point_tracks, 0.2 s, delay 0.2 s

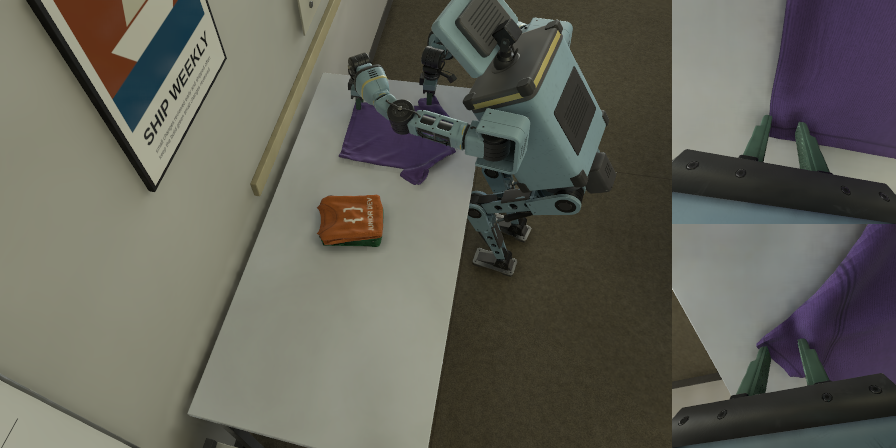R 382 -510 2240, 9 55 83, -26 82 -52, 37. L 98 -496 2267, 4 53 85, -26 82 -50, 32. Base. Camera 1638, -10 -55 -83
0: (430.7, 74.4, 2.141)
1: (430.3, 92.4, 2.255)
2: (428.0, 102.3, 2.226)
10: (358.7, 80.3, 2.166)
11: (357.3, 106.7, 2.254)
12: (360.3, 97.7, 2.280)
base: (0.000, 0.000, 0.000)

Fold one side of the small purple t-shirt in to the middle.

0: (430.5, 75.5, 2.142)
1: (430.0, 94.5, 2.253)
2: (428.2, 102.2, 2.230)
10: (358.3, 81.5, 2.168)
11: (357.3, 107.0, 2.259)
12: (359.7, 99.8, 2.280)
